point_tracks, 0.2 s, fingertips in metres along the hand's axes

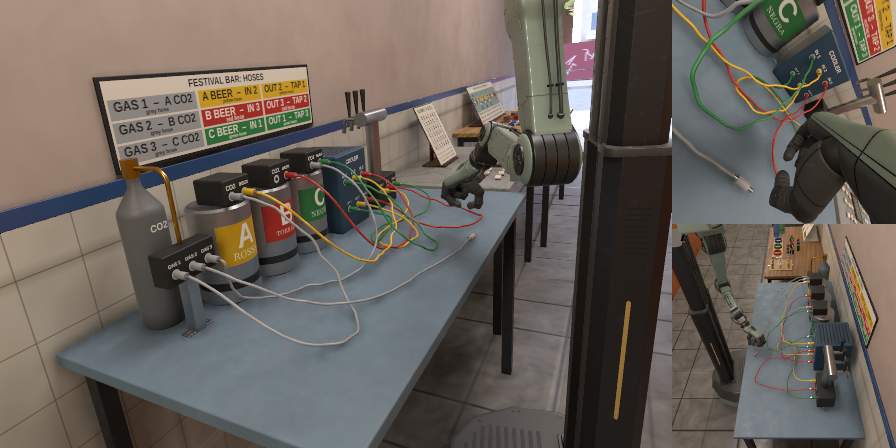R 380 -49 1367, 34 76 55, -74 -14 66, 8, tips 22 37 129, 24 76 130, 8 52 89, -14 48 80. Base. Camera 1309, -9 -95 -31
0: (456.3, 172.9, 1.301)
1: (468.9, 207.0, 1.358)
2: (460.2, 205.8, 1.376)
3 thumb: (0.022, 0.037, 0.129)
4 index: (0.024, 0.076, 0.130)
5 middle: (0.008, 0.052, 0.089)
6 ring: (-0.014, 0.048, 0.080)
base: (0.000, 0.000, 0.000)

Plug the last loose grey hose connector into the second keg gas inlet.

0: (461.7, 182.9, 1.296)
1: (474.4, 213.6, 1.363)
2: (465.3, 212.3, 1.380)
3 thumb: (0.023, 0.037, 0.129)
4 index: (0.023, 0.075, 0.130)
6 ring: (-0.014, 0.049, 0.079)
